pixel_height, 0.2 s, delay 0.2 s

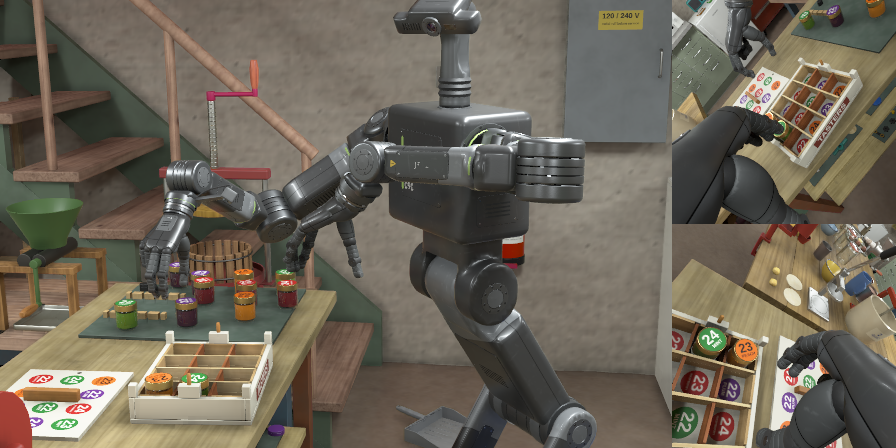R -328 527 1725, -1 100 0, -38 -1 -92, 65, tips 15 7 124, 24 87 125, 6 86 125, -10 41 64, -21 39 58. L -22 448 1563, 0 100 0, 87 0 -49, 96, tips 15 12 123, 21 -106 124, 4 -106 125, -13 -107 122, -28 -104 102. Base. Camera 740, 0 23 97, 100 2 0

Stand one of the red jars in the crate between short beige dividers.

R193264218501510499501t500500500i500500500m500500500r500499502l500500501 L327266292500500500500 B500500500
